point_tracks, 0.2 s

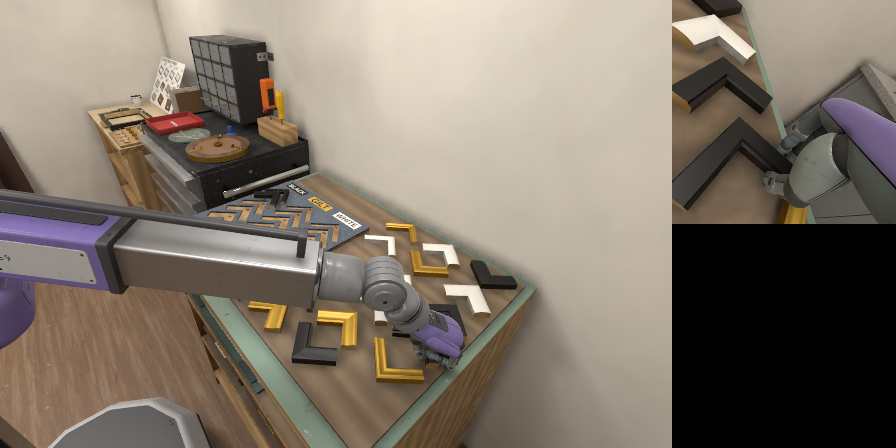R 185 250 630, 1 82 57, 100 2 -4, 17, tips 16 29 123, 20 62 122, 4 60 123, -9 32 78, -18 32 70. Base. Camera 590, 1 -82 -57
0: (443.4, 311.7, 0.562)
1: (422.6, 353.7, 0.631)
2: (441.9, 354.3, 0.630)
3: (0.016, 0.029, 0.123)
4: (0.020, 0.062, 0.122)
5: (0.004, 0.060, 0.123)
6: (-0.009, 0.032, 0.078)
7: (-0.018, 0.032, 0.070)
base: (0.000, 0.000, 0.000)

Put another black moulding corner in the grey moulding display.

0: (440.6, 296.7, 0.554)
1: (423.9, 341.0, 0.623)
2: (435.6, 341.3, 0.622)
3: (0.017, 0.050, 0.116)
4: (0.020, 0.052, 0.120)
5: (0.005, 0.049, 0.118)
6: (-0.009, 0.031, 0.077)
7: (-0.017, 0.032, 0.071)
